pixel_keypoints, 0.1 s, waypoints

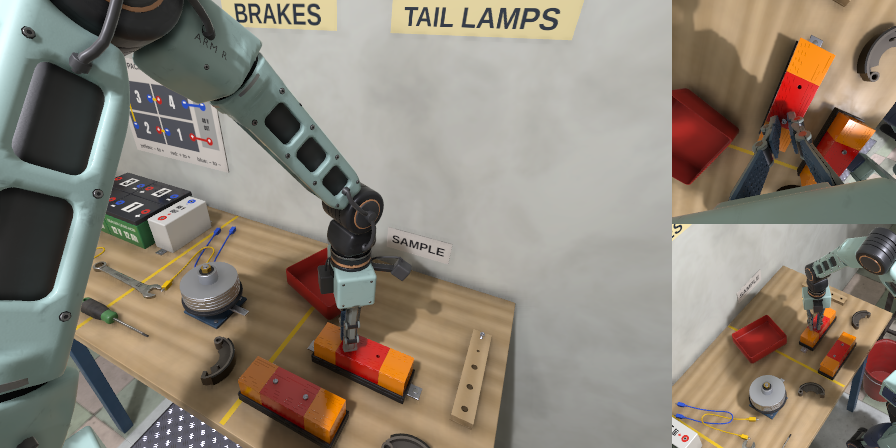R 23 207 654, 0 84 55, 18 54 -82, 15. Camera 608, -1 -84 -55

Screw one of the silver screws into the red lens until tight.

R513594501510654501514677501
